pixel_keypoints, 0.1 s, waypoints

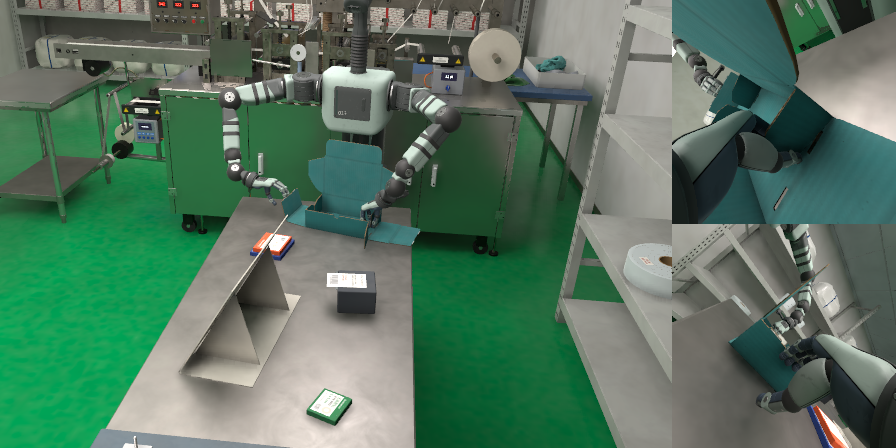R -211 -95 2372, 53 83 18, 77 -39 -50, 54, tips 13 6 104, 18 73 106, 4 73 105, -10 74 103. L 128 1 2287, -3 90 44, 82 27 -50, 0, tips 14 -29 106, 19 -40 105, 3 -42 104, -10 -38 101. Base. Camera 1814, 3 -90 -44

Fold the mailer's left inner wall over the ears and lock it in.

R435417491444463493460450490t500499501i500500500m499501500 L535459503536504503531502503t501481494i498506497m500500499r500500500 B500500500
